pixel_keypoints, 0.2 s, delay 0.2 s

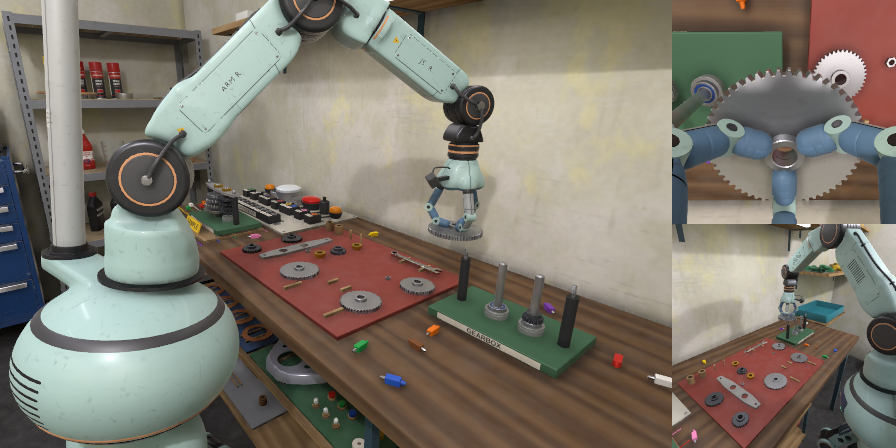R 253 10 859, -1 95 31, -14 -30 94, 21, tips 0 -18 132, 17 8 132, -16 10 132. Base. Camera 1246, 1 -95 -30

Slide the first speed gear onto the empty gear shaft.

R664431420659524430653517416t500522480i468485465m530482465 B500500500
